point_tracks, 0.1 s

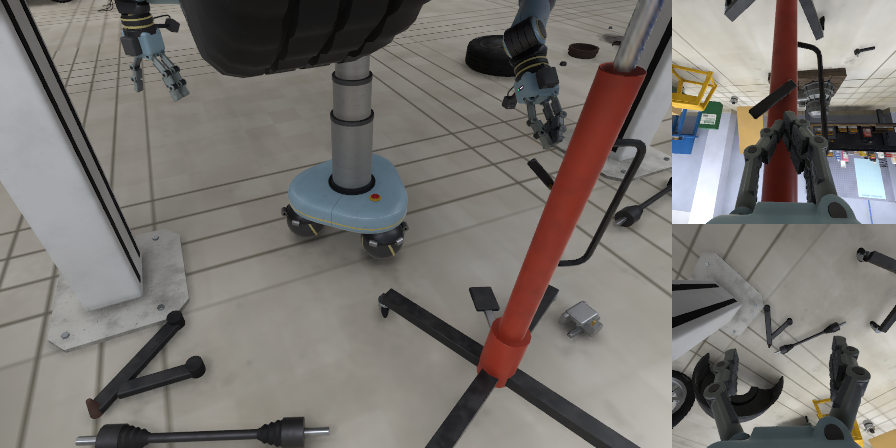R -417 -307 961, 2 77 64, 92 24 -32, 104. L 431 -164 815, 16 98 -14, 98 -14 14, 0. Camera 1206, -2 -77 -64
0: (143.0, 40.3, 0.884)
1: (139.5, 90.2, 0.981)
2: (180.2, 97.3, 0.941)
10: (535.2, 86.4, 0.831)
11: (553.4, 141.2, 0.816)
12: (544.4, 142.4, 0.813)

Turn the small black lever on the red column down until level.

0: (143.0, 40.5, 0.884)
1: (139.5, 90.4, 0.980)
2: (180.2, 97.5, 0.941)
10: (538.5, 98.1, 0.818)
11: (557.1, 154.1, 0.803)
12: (548.0, 155.3, 0.800)
